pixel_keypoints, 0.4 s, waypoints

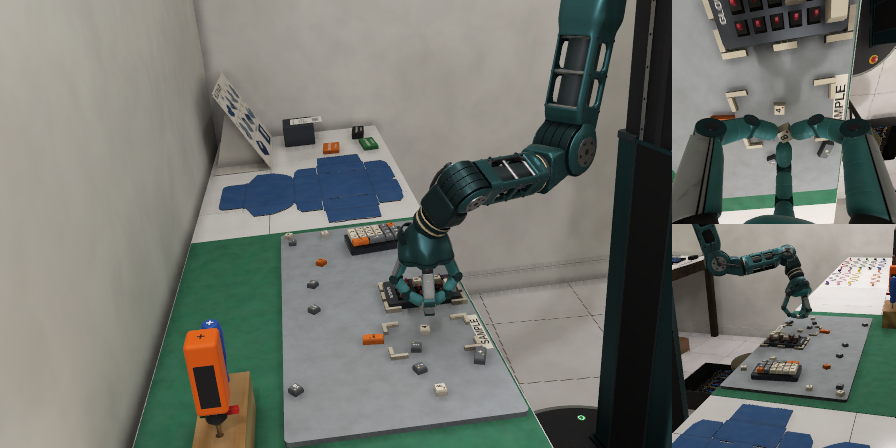R 160 145 1146, 9 92 38, 83 14 -54, 17, tips 0 -17 136, 14 8 136, -14 8 137. Base. Camera 663, -9 -91 -39

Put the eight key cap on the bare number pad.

R578494582577578578586584583t500503498i494496496m506496496
